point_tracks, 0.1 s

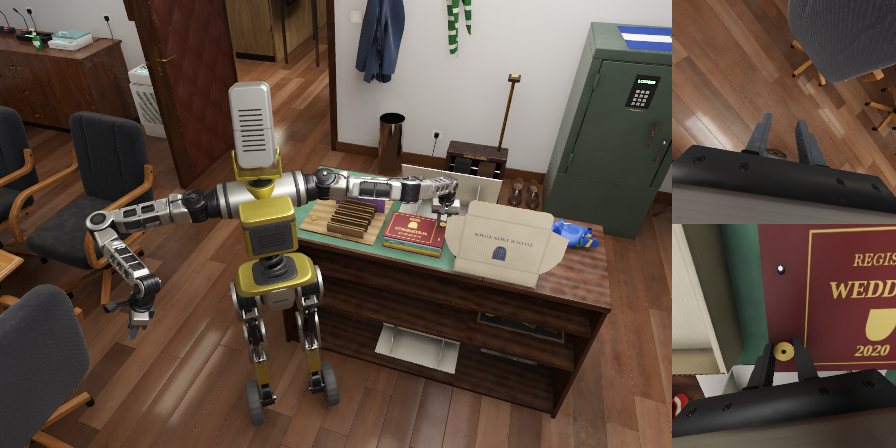R 457 3 2040, 3 78 63, -99 -7 13, 26. L -650 338 1516, -44 74 51, -34 -66 68, 33. Base. Camera 2170, -2 -78 -63
0: (445.2, 200.9, 1.965)
1: (447.3, 224.0, 2.037)
2: (436.4, 223.2, 2.043)
10: (139.3, 304.5, 1.456)
11: (130.2, 322.6, 1.534)
12: (131.0, 336.1, 1.498)
base: (0.000, 0.000, 0.000)

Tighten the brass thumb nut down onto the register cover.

0: (445.0, 201.0, 1.964)
1: (443.8, 224.5, 2.035)
2: (439.6, 222.8, 2.044)
10: (139.1, 304.4, 1.455)
11: (130.1, 322.5, 1.534)
12: (130.9, 336.1, 1.498)
